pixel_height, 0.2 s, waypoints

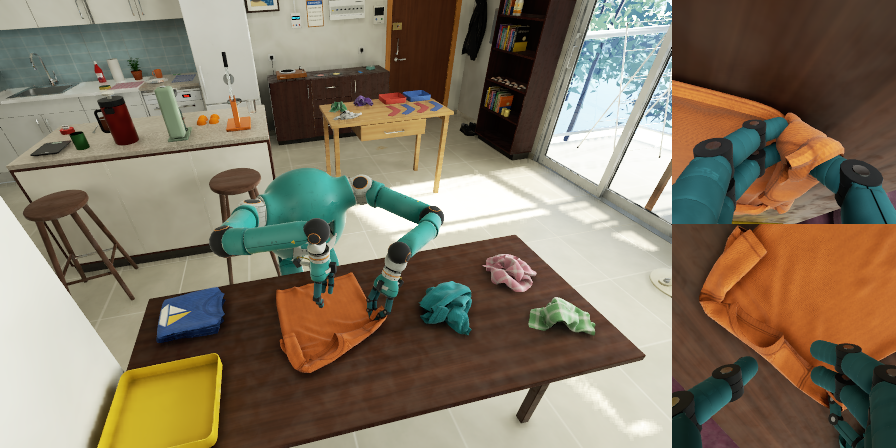R -72 773 721, 2 100 -5, 26 4 96, 42, tips 0 -30 145, 12 29 146, -12 29 146. L 92 925 772, -34 89 -32, 60 -6 -80, 0, tips 0 8 147, 12 -5 148, -12 -5 148. Base. Camera 959, -3 58 82, 100 5 0

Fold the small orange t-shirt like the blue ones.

R326300167502484501502t500499500i500501500m500501500 L374314034t500486494i500511495m500511495 B500500500
